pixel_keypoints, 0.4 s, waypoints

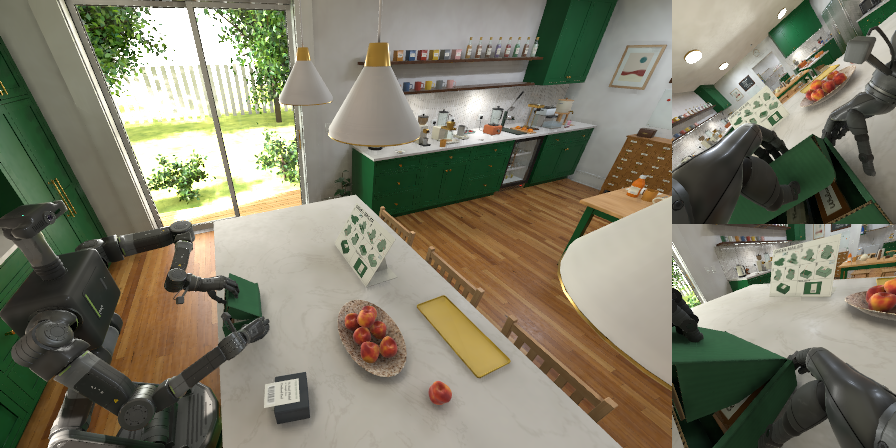R -362 434 1190, -41 30 86, 81 -31 50, 96, tips 15 -12 123, 22 105 124, 4 106 125, -12 106 121, -28 104 102. L -450 315 1188, 41 72 57, -87 49 0, 40, tips 16 -20 124, 21 -75 125, 4 -75 125, -12 -74 121, -27 -73 109. Base. Camera 1042, -1 -85 -53

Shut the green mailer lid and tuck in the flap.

R419651501401661501427641501t501499500i501498501m500500500r500500500l500500500 L370593508390618508397609504t498496499i500502499m500502500r500500500l500500500 B500500500
